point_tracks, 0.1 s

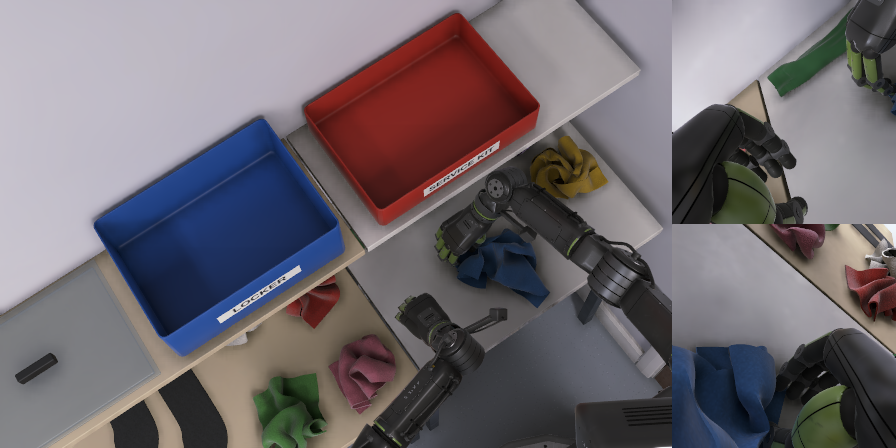R 272 63 2019, 9 37 92, -84 53 -13, 28, tips 16 25 124, 21 69 125, 4 69 125, -12 69 121, -28 71 109. L 182 191 1884, 4 29 96, 56 79 -26, 26, tips 15 -27 124, 21 -67 125, 4 -67 125, -13 -68 122, -27 -70 109. Base. Camera 1932, -10 -37 -92
0: (464.8, 232.1, 1.908)
1: (472.1, 246.3, 2.022)
2: (453.5, 258.5, 2.016)
3: (0.016, 0.025, 0.124)
4: (0.021, 0.069, 0.125)
5: (0.004, 0.069, 0.125)
6: (-0.012, 0.069, 0.121)
7: (-0.028, 0.071, 0.109)
10: (430.0, 306.6, 1.769)
11: (433.4, 328.5, 1.878)
12: (420.0, 309.8, 1.890)
13: (0.015, -0.027, 0.124)
14: (0.021, -0.067, 0.125)
15: (0.004, -0.067, 0.125)
16: (-0.013, -0.068, 0.122)
17: (-0.027, -0.070, 0.109)
base: (0.000, 0.000, 0.000)

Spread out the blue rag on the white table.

0: (465.0, 232.9, 1.911)
1: (468.9, 249.3, 2.023)
2: (457.2, 257.0, 2.020)
3: (0.017, 0.043, 0.119)
4: (0.021, 0.060, 0.123)
5: (0.004, 0.064, 0.123)
6: (-0.012, 0.064, 0.121)
7: (-0.028, 0.066, 0.109)
10: (430.2, 306.5, 1.769)
11: (433.5, 328.5, 1.877)
12: (420.0, 309.6, 1.890)
13: (0.015, -0.026, 0.124)
15: (0.004, -0.068, 0.125)
17: (-0.027, -0.069, 0.109)
